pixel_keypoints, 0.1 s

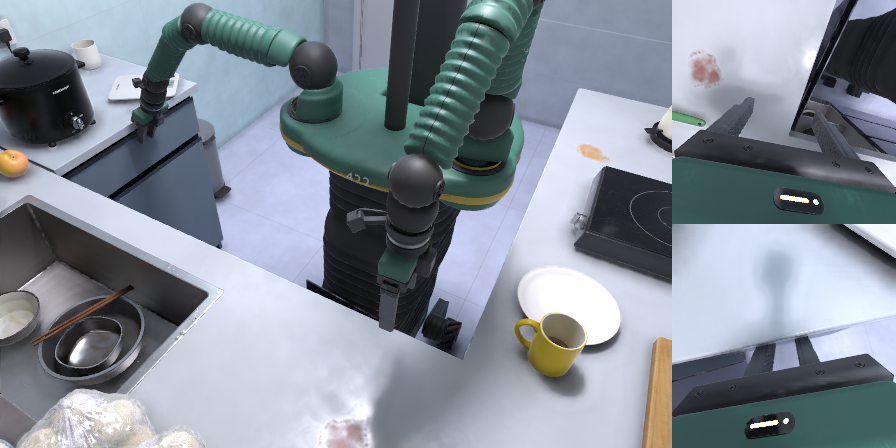R -627 -288 1613, -41 49 77, 49 -59 64, 30. L 106 132 835, -1 73 69, 45 -61 65, 90. Base. Camera 1669, 0 -73 -68

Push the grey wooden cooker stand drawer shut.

R314332501 L568542500 B500500500
